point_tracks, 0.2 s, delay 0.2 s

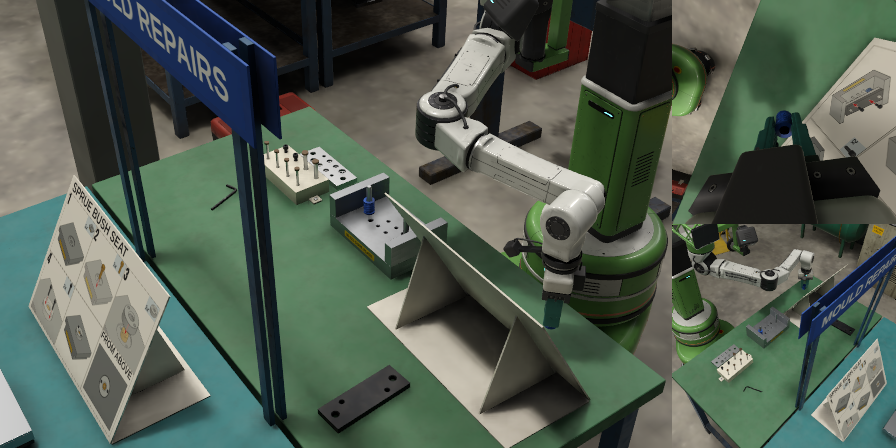R 401 168 1691, 2 79 61, -24 59 -77, 23. Base. Camera 2103, -3 -79 -61
0: (559.1, 263.9, 1.619)
1: (551.6, 305.8, 1.708)
2: (550.4, 321.3, 1.675)
base: (0.000, 0.000, 0.000)

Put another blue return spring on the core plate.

0: (517.7, 230.9, 1.653)
1: (513.3, 277.2, 1.734)
2: (510.4, 283.9, 1.719)
